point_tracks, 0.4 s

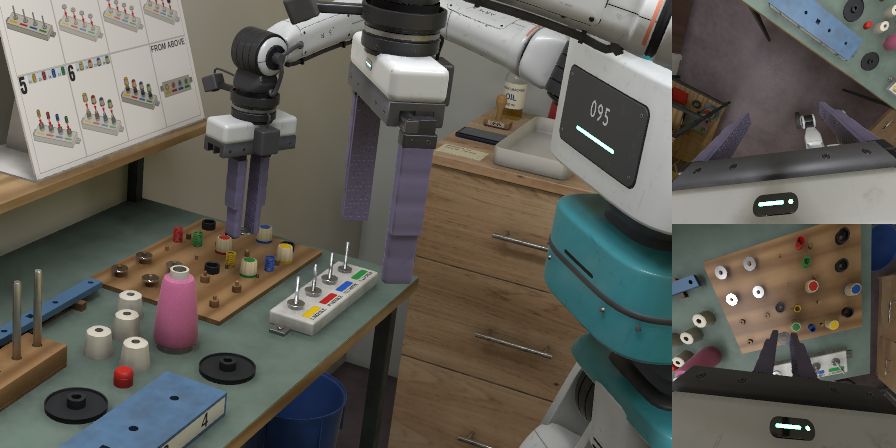R -136 3 1634, -12 93 35, 74 -15 65, 22. L 34 10 976, -11 93 36, -23 -37 90, 128. Camera 696, 11 -93 -36
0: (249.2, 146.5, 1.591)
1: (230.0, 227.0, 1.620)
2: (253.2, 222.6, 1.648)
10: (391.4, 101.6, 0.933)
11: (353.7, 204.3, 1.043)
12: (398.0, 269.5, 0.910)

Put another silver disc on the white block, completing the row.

0: (317.1, 147.7, 1.621)
1: (304.6, 226.2, 1.656)
2: (312.5, 223.0, 1.672)
10: (391.5, 101.5, 0.933)
11: (353.6, 204.2, 1.043)
12: (398.0, 269.3, 0.910)
